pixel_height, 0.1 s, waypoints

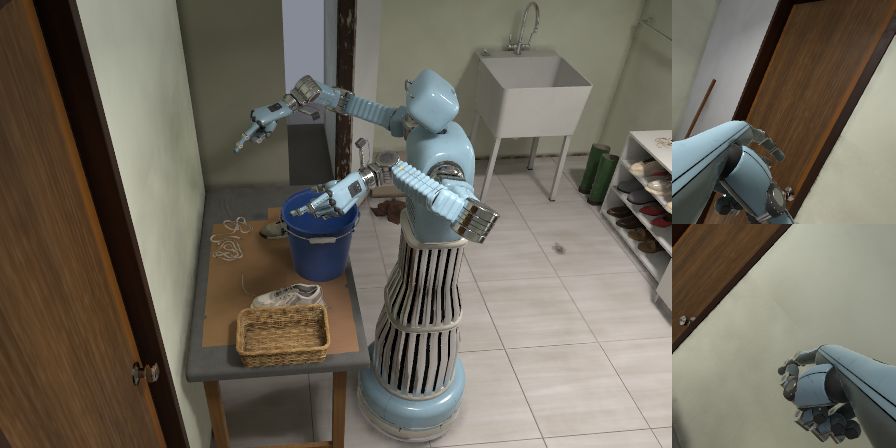R -244 916 1610, -24 97 -2, -81 -21 -55, 0, tips 34 119 86, 32 167 127, 6 62 69, -9 58 62, -21 58 57. L -68 873 1239, -84 44 32, 39 6 92, 73, tips 16 -23 127, 16 -155 127, 7 -68 82, -9 -63 72, -21 -60 64. Camera 1477, 1 61 79, 100 -1 0

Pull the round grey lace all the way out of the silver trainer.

R272163489513506455500t500501499i500501500m500500500r500500500l500500500 L305200604500500500501t500500500i499500500m500500500r500500500l501500500
